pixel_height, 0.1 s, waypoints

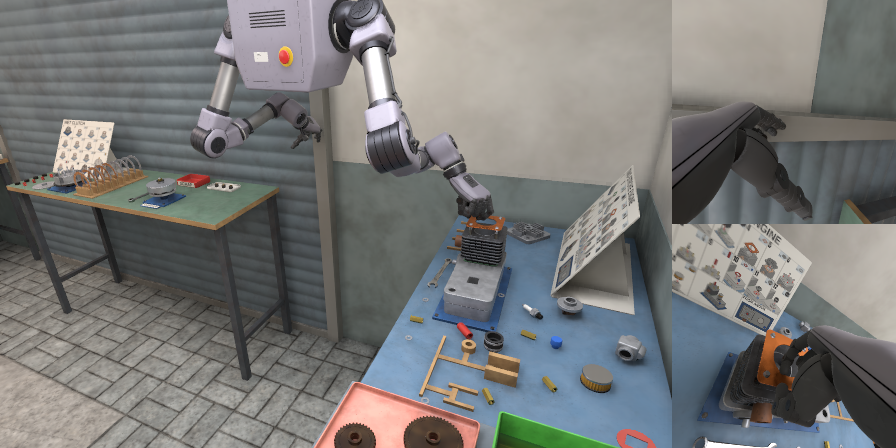R 359 525 1120, -1 100 0, 72 1 -70, 6, tips 16 30 109, 22 57 110, 5 45 63, -12 43 55, -28 40 50. L -145 422 1714, -37 74 56, -78 8 -62, 96, tips 15 12 123, 26 -105 124, 5 -106 125, -16 -106 122, -40 -102 103. Base. Camera 707, -2 42 91, 100 6 0

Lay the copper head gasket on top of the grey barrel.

R472221178500501500494t503513494i499489493m500499501r500500500l500500500 L305141286500499499500 B500500500
